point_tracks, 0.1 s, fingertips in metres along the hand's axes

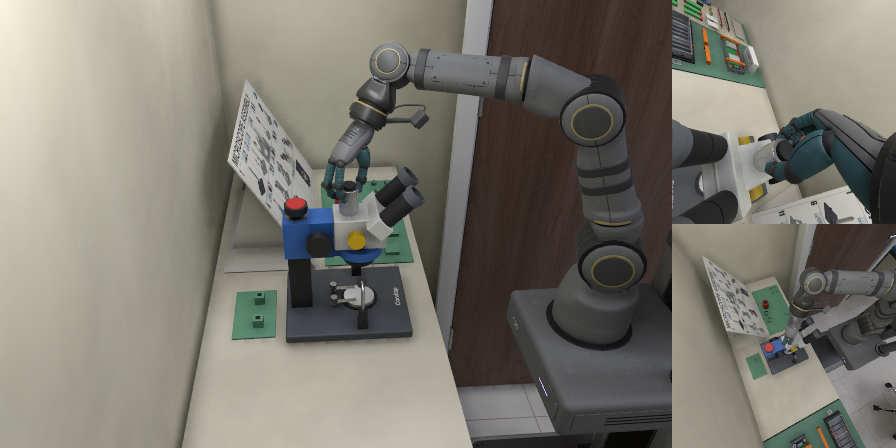R 22 -55 989, 3 82 57, -77 38 -51, 26, tips 12 19 104, 21 57 105, 5 58 105. Base. Camera 1597, -2 -82 -57
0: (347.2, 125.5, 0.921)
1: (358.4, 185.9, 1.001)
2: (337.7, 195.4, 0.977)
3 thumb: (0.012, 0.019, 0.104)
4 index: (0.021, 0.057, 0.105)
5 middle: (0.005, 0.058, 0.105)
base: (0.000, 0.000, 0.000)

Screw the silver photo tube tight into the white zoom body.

0: (347.3, 125.6, 0.921)
1: (357.4, 189.6, 0.991)
2: (339.0, 191.4, 0.988)
3 thumb: (0.015, 0.042, 0.096)
4 index: (0.019, 0.047, 0.102)
5 middle: (0.005, 0.047, 0.101)
